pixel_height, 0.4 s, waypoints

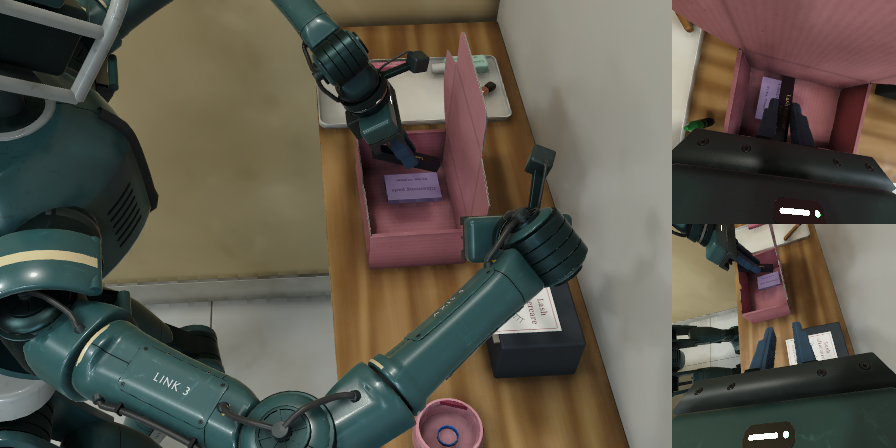R 190 784 678, -5 70 71, 100 0 6, 24. L 107 908 934, 49 87 3, 8 -1 -100, 17. Base. Camera 1007, 0 75 66, 100 0 0

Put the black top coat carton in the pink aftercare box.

R494229222 L409176047499500509498 B500500500
